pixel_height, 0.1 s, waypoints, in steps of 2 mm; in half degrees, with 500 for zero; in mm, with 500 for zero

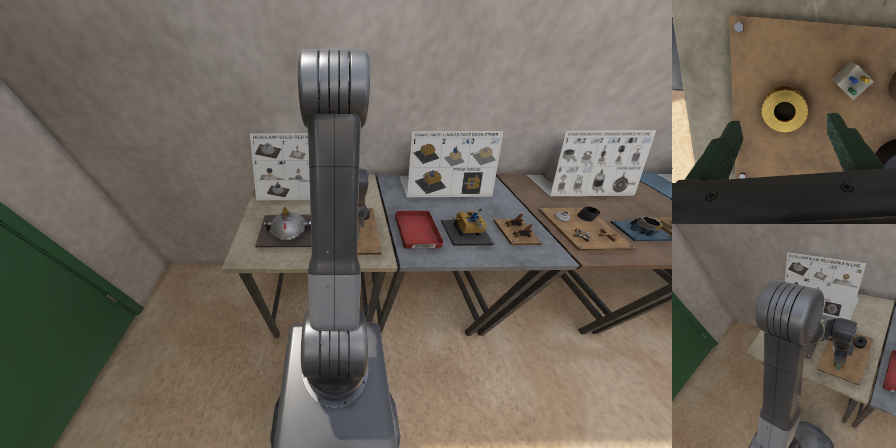R 62 617 582, 0 100 0, -17 0 99, 75. Camera 1537, 0 71 71, 100 0 0

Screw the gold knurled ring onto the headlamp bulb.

R351232455499501500500
